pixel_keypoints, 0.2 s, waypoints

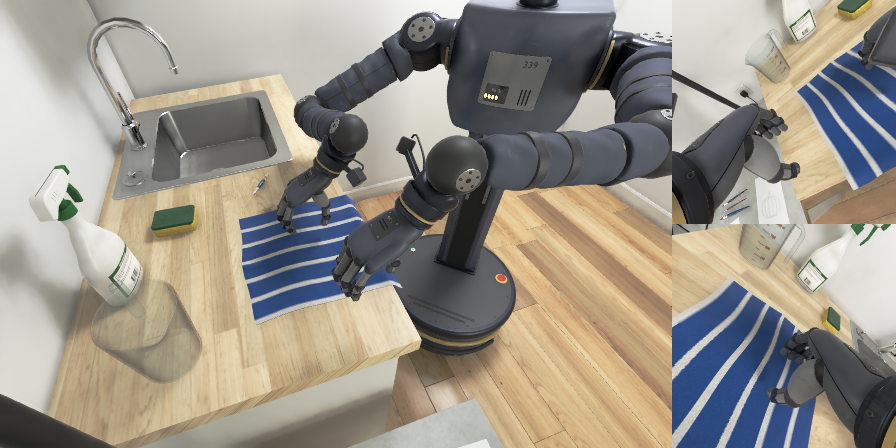R -62 1 750, 5 71 70, -96 23 -17, 56, tips 15 11 124, 21 82 125, 4 82 126, -12 83 122, -28 85 109. L 55 79 550, 6 70 71, 96 -24 16, 56, tips 15 -12 124, 21 -82 125, 4 -83 125, -12 -83 122, -28 -85 109. Camera 1482, -5 -70 -71

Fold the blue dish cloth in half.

R461420520484480518451490518t500500500i500500500m500500500r500500500 L508496569532560558488578558t500501499i500500500m500500500r500501500
